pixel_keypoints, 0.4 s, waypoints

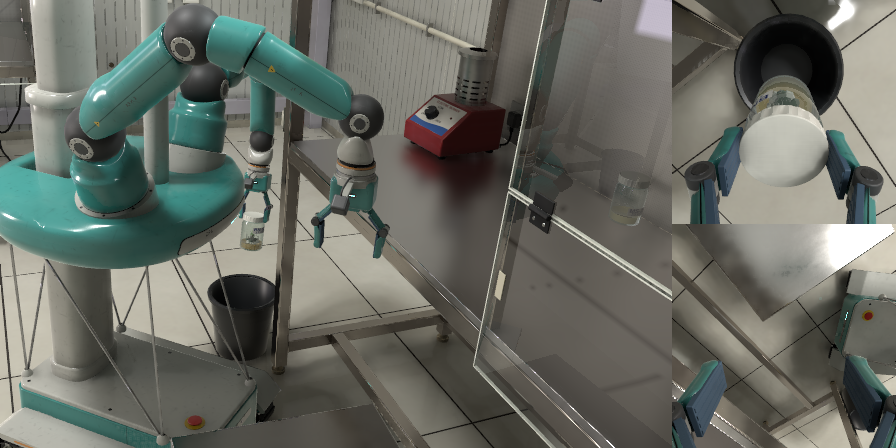R 20 42 1281, -8 90 43, -97 -17 17, 90. L -245 -23 2255, -13 96 27, -96 -18 19, 63. Camera 1414, 9 -90 -43

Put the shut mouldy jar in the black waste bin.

R514478516 L422451509407505508428511510
